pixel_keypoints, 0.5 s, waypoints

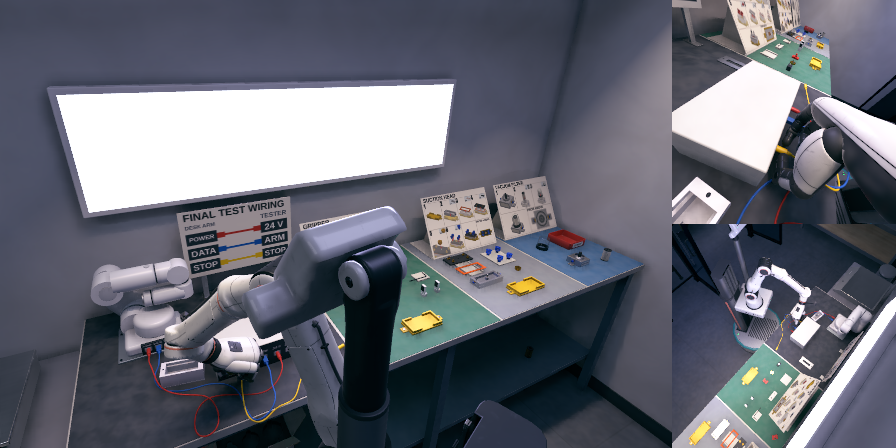R -287 442 1133, -14 78 62, 90 -17 41, 6, tips 23 47 154, 25 86 157, 9 63 93, -14 61 81, -32 58 73. Base. Camera 921, 2 -91 -42

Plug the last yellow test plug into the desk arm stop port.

R404683491401719493407716490t501500500i500501499m499499511r500497512l502497510 B500500500
